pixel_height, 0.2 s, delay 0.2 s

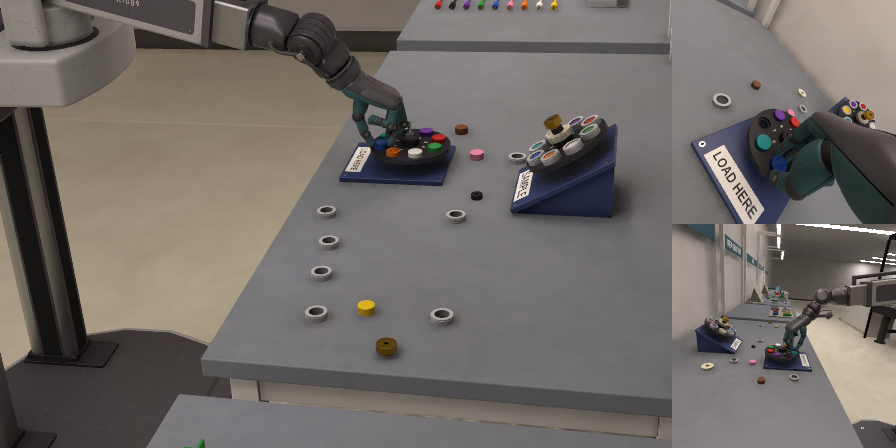R 30 771 1852, 0 100 0, 99 0 12, 18, tips 14 30 123, 24 62 123, 6 64 123, -8 30 71, -17 31 64. Base. Camera 831, -3 45 89, 100 7 0

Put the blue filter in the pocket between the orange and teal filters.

R380138060500499500502t500499500i500501500m500501500r500500499l501500500 B500500500
